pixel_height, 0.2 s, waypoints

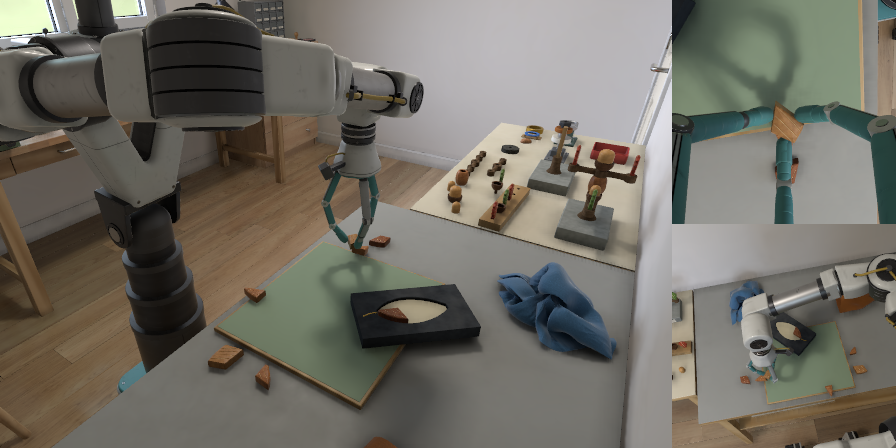R 37 454 734, -1 100 1, -30 -2 95, 24, tips 0 -18 199, 16 9 200, -17 10 199. Camera 515, 0 50 87, 100 0 0

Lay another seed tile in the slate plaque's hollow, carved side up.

R374252067500523501485t500502499i497498499m502499499
